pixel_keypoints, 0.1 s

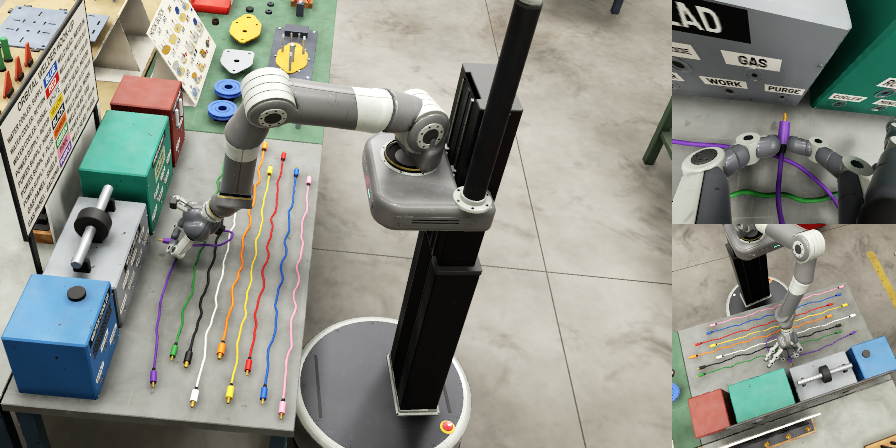R -443 46 2028, -69 43 58, 6 -77 64, 7, tips 0 -17 157, 30 126 156, 0 14 161, -30 126 155. Base. Camera 1490, 9 -73 -67

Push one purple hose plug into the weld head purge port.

R358500504331532505332524502t500516490i500500500m500473481r500500500 B500500500
